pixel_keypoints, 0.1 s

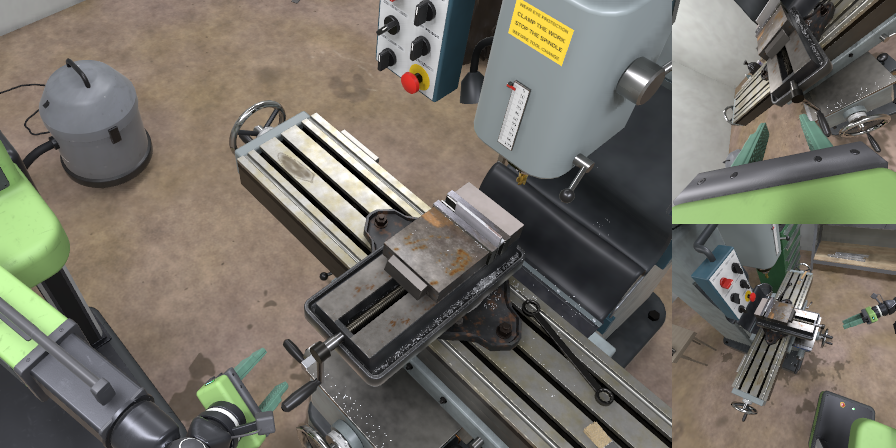R -109 239 1086, 32 -27 91, 53 84 6, 54. Camera 2047, 1 -60 -80

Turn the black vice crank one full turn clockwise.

R398781499417695500442752500
